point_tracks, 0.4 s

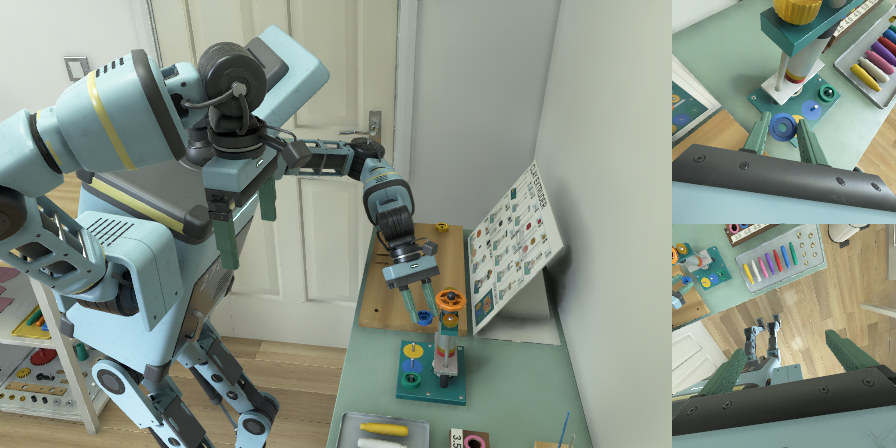R -113 13 745, 2 85 52, -30 50 -81, 110. L 193 197 1232, 28 95 -10, -91 23 -34, 37. Base. Camera 904, -2 -85 -52
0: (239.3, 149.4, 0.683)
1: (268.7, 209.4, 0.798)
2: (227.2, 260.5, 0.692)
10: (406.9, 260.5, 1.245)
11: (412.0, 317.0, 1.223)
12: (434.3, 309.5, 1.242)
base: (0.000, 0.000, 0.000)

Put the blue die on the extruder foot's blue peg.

0: (239.0, 149.6, 0.683)
1: (268.6, 209.6, 0.798)
2: (227.0, 260.7, 0.692)
10: (390.8, 276.5, 1.192)
11: (396.0, 335.3, 1.171)
12: (415.9, 329.3, 1.185)
